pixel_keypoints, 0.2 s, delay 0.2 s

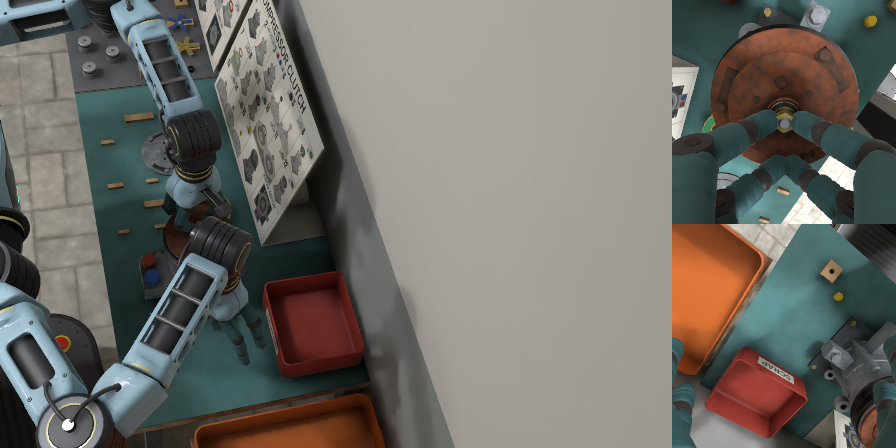R -186 152 1465, -13 55 82, -77 -58 26, 112, tips 19 -74 126, 19 74 126, -19 74 126, -19 -74 126. L -243 -13 1606, -13 55 82, -75 49 -45, 7, tips 18 12 129, 19 -11 130, -19 -4 130, -19 6 130. Base. Camera 1553, 13 -55 -82

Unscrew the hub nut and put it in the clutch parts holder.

Rt500500500i500501499m500500499r500500500 L354438493354506494353492493t500487494i500522489m500522486r500478487 B500500500
